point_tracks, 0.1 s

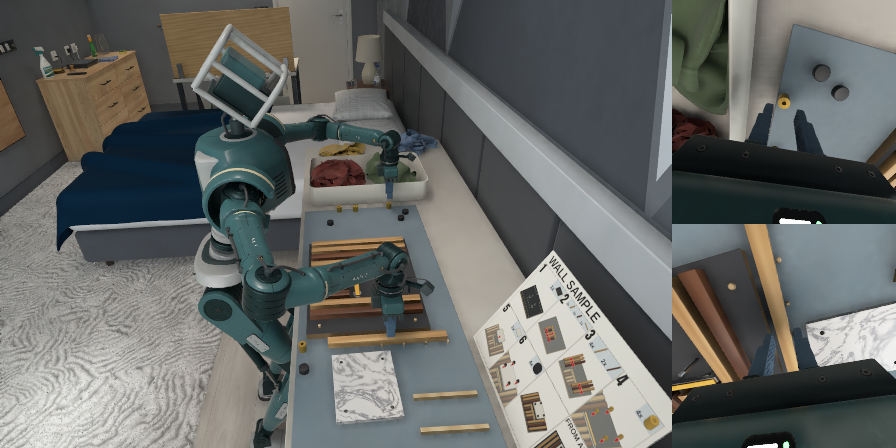R 133 254 1079, 5 85 53, 4 53 -85, 26. L 199 -117 1645, 5 85 53, 3 53 -85, 30. Base. Camera 858, -5 -85 -53
0: (389.5, 288.4, 1.016)
1: (387.5, 319.1, 1.099)
2: (390.2, 332.7, 1.060)
10: (388.5, 162.6, 1.582)
11: (389.0, 195.1, 1.624)
12: (387.2, 188.8, 1.667)
base: (0.000, 0.000, 0.000)

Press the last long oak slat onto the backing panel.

0: (389.6, 290.9, 1.021)
1: (387.6, 321.2, 1.105)
2: (390.3, 334.9, 1.065)
